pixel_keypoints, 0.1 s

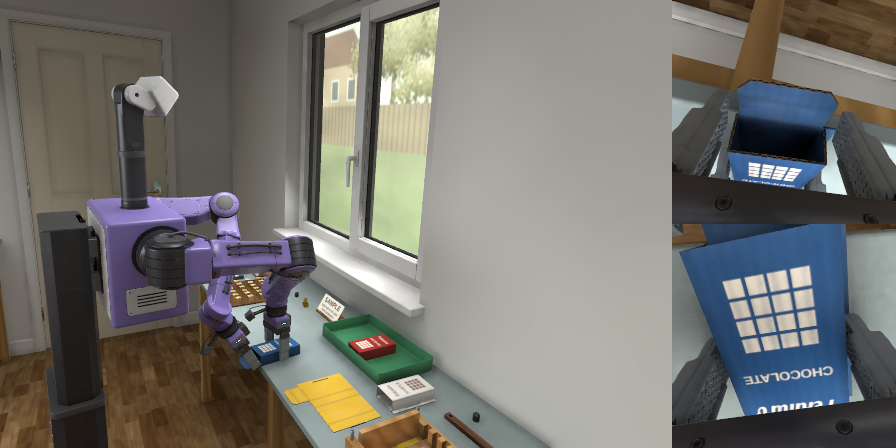R -192 408 1401, -2 98 18, -59 -16 79, 86. L -272 416 1344, 37 80 47, -58 -20 79, 81. Base. Camera 1486, 4 -98 -22

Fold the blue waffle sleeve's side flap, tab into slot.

R440634500 L394658500406688497418708503 B500500500
